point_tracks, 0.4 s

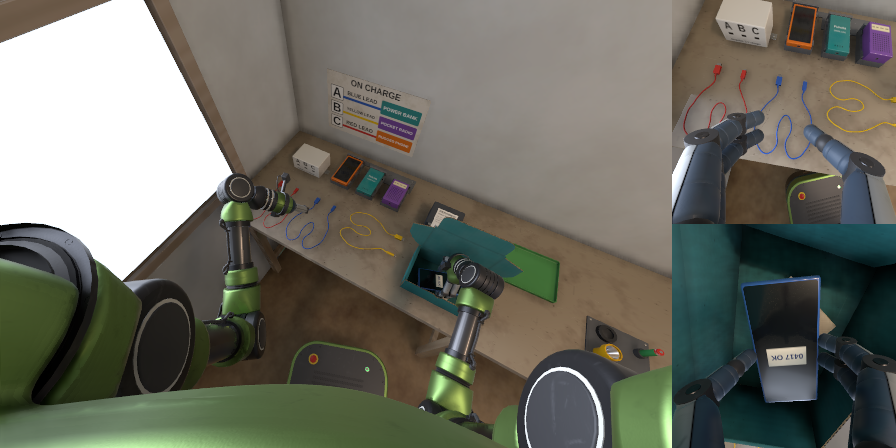R 359 190 854, -6 48 87, -16 86 -49, 66, tips 0 -39 145, 12 44 146, -12 44 146. L -133 -64 828, 24 -3 97, 91 35 -21, 43, tips 0 31 145, 12 -30 147, -12 -30 147. Base. Camera 874, 0 -52 -86
0: (457.7, 267.3, 0.749)
1: (440.1, 266.9, 0.875)
2: (441.2, 291.6, 0.833)
3: (0.000, -0.039, 0.145)
4: (0.012, 0.044, 0.146)
5: (-0.012, 0.044, 0.146)
10: (277.9, 201.5, 0.711)
11: (303.1, 206.9, 0.821)
12: (286.3, 200.4, 0.835)
13: (0.000, 0.031, 0.145)
14: (0.012, -0.030, 0.147)
15: (-0.012, -0.030, 0.147)
base: (0.000, 0.000, 0.000)

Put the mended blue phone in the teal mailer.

0: (456.3, 268.5, 0.755)
1: (439.1, 267.2, 0.882)
2: (440.1, 293.3, 0.838)
3: (0.000, -0.042, 0.145)
4: (0.012, 0.048, 0.147)
5: (-0.012, 0.048, 0.146)
10: (277.9, 201.6, 0.711)
11: (303.1, 206.9, 0.821)
12: (286.3, 200.4, 0.835)
